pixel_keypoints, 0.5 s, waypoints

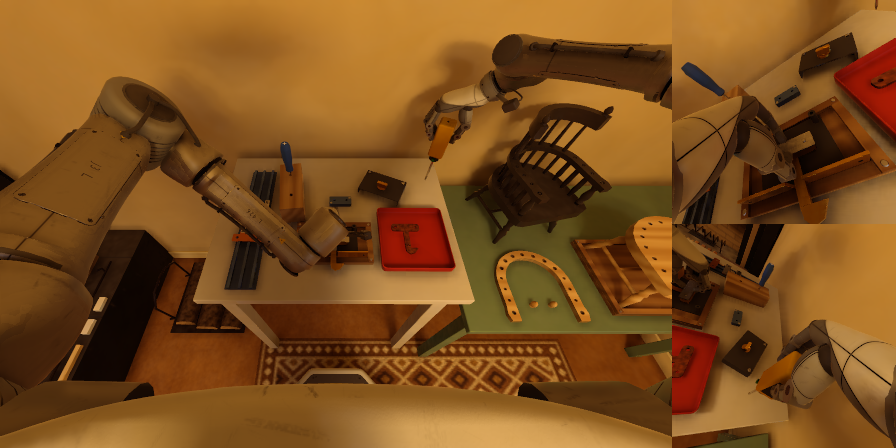R 290 -239 722, 2 54 84, -90 -35 25, 36, tips 14 23 134, 24 75 135, 6 75 135, -11 75 131. L -9 38 750, 5 57 82, 11 82 -57, 8, tips 17 -34 123, 18 -67 124, 7 -49 68, -11 -47 60. Base. Head 0 55. Camera 680, 0 -57 -82

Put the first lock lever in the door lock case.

R620306500611372502597365497t502539486i498477493m500488496r500495499 L493482505496524508495515501t501488496i502513494m500500500r500500501 B500499500
